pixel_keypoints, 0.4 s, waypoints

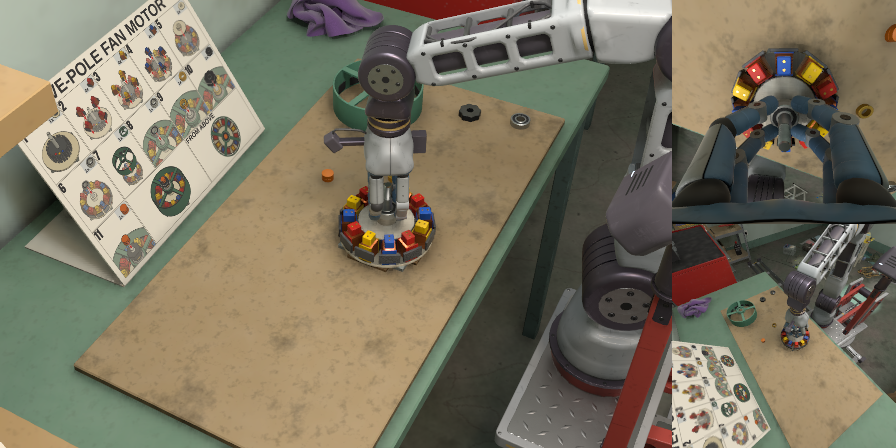R 76 -28 1354, 2 72 69, -3 -69 72, 13, tips 19 -13 146, 18 16 147, -18 15 146, -18 -14 147. Base. Camera 1005, -1 -72 -70

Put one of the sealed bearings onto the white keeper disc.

R551358487551469485549439491t500491500i500508500m500508500r500492500 B500500500
